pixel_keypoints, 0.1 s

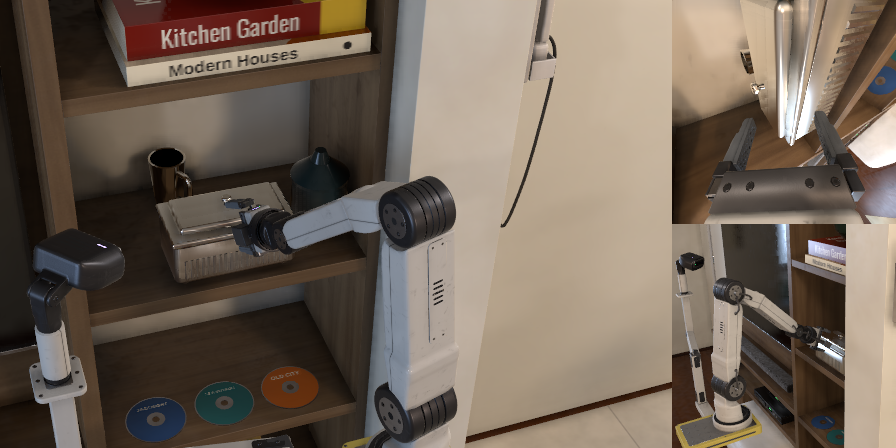R -163 3 1870, -53 -5 85, 27 93 23, 68. Camera 1278, 4 -79 -61

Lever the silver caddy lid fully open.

R437514506397468505410541506
